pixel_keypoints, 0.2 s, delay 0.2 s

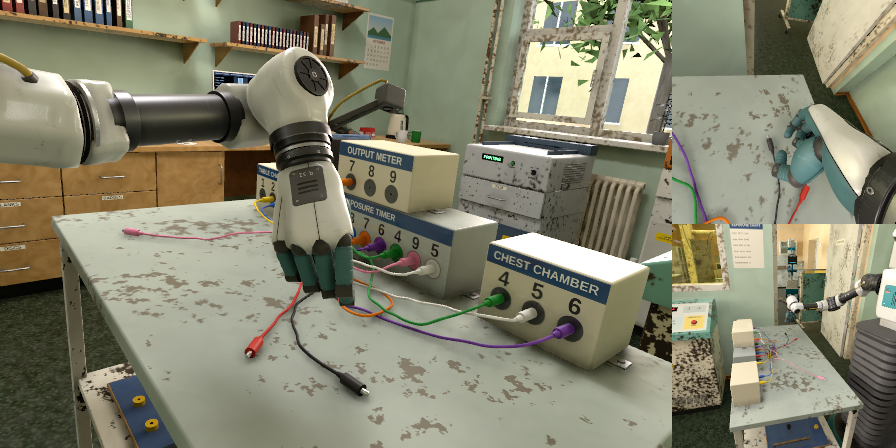R 12 71 488, 21 87 45, 3 45 -89, 11, tips 17 28 107, 18 66 108, 7 44 74, -10 40 66, -21 39 60. Base. Camera 1109, 8 -96 -27

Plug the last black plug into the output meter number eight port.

R454508589495647530487673522t500498500i500501500m500500500r500500500l500500500 B500500500
